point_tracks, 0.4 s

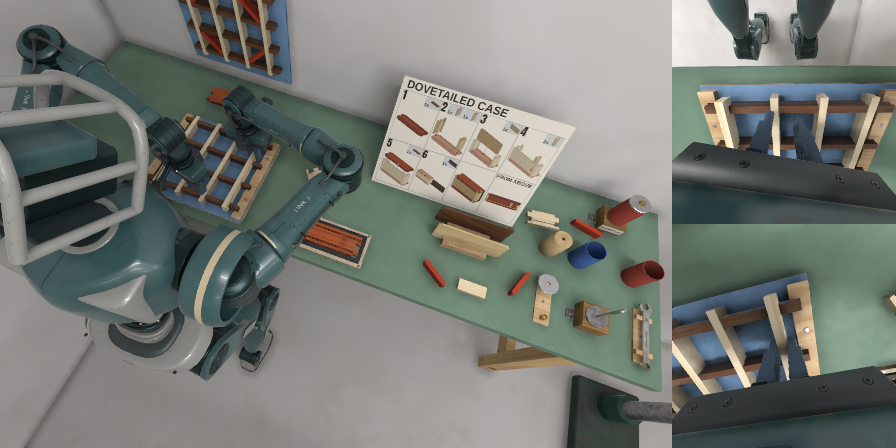R -233 -199 1021, -5 40 92, 94 33 -10, 11. L -368 -101 943, -5 41 91, -83 -52 19, 28. Base. Camera 1783, 6 -41 -91
0: (246.0, 126.2, 0.911)
1: (248.6, 151.5, 1.023)
2: (258.6, 155.0, 1.020)
10: (180.0, 158.8, 0.834)
11: (188.7, 180.3, 0.948)
12: (202.6, 189.5, 0.938)
base: (0.000, 0.000, 0.000)

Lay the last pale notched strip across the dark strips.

0: (246.6, 128.9, 0.921)
1: (250.8, 154.3, 1.032)
2: (257.3, 156.6, 1.030)
